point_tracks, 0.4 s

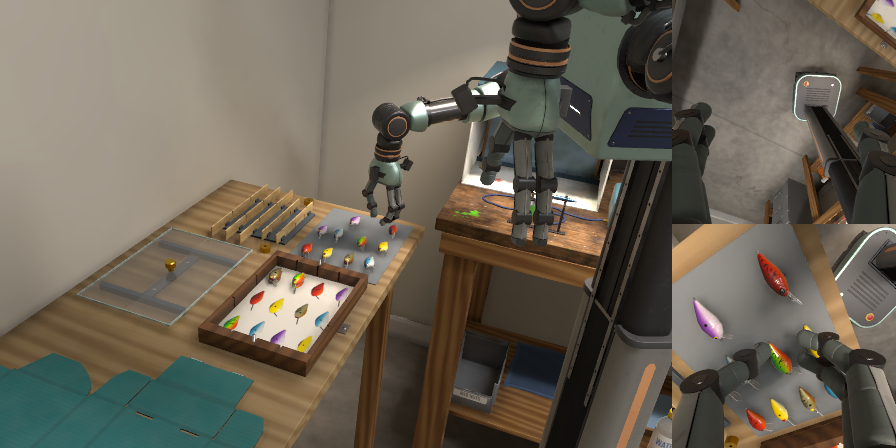R 106 -22 1554, -7 88 47, 67 39 -63, 23, tips 0 -21 145, 12 20 147, -12 20 147. L 195 -27 734, -6 88 46, -9 -47 88, 126, tips 0 75 145, 12 -74 147, -12 -74 147. Base. Camera 763, 7 -88 -46
0: (384.7, 167.8, 1.498)
1: (373.0, 210.5, 1.568)
2: (385.9, 217.4, 1.541)
3: (0.000, -0.021, 0.145)
4: (0.012, 0.020, 0.147)
5: (-0.012, 0.020, 0.147)
10: (528.4, 95.9, 0.678)
11: (487.8, 173.4, 0.798)
12: (529.7, 230.0, 0.669)
13: (0.000, 0.075, 0.145)
14: (0.012, -0.074, 0.147)
15: (-0.012, -0.074, 0.147)
base: (0.000, 0.000, 0.000)

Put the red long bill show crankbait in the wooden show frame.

0: (398.7, 165.1, 1.544)
1: (384.4, 208.6, 1.604)
2: (401.7, 211.9, 1.594)
4: (0.012, 0.019, 0.147)
10: (528.5, 95.7, 0.678)
11: (487.9, 173.2, 0.798)
12: (529.8, 229.8, 0.670)
